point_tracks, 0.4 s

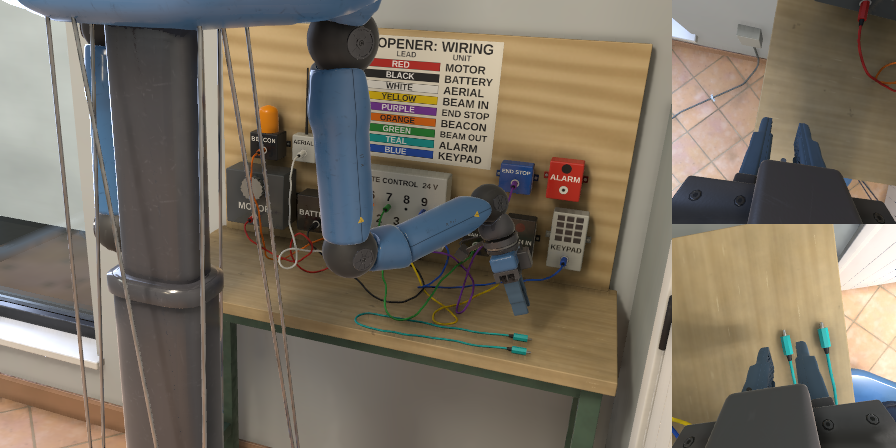R 375 164 1412, 33 92 19, -32 30 -90, 27. L -394 -63 1663, 10 75 65, 94 14 -31, 27. Base. Camera 699, 3 -94 -34
0: (502.9, 249.8, 1.389)
1: (520.8, 299.4, 1.433)
2: (518.8, 308.8, 1.391)
10: (156.4, 155.9, 1.584)
11: (178.5, 198.0, 1.656)
12: (161.6, 195.5, 1.670)
base: (0.000, 0.000, 0.000)

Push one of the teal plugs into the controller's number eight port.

0: (501.8, 259.5, 1.396)
1: (520.3, 308.5, 1.439)
2: (517.8, 318.1, 1.397)
10: (156.4, 155.9, 1.584)
11: (178.5, 198.1, 1.656)
12: (161.6, 195.5, 1.670)
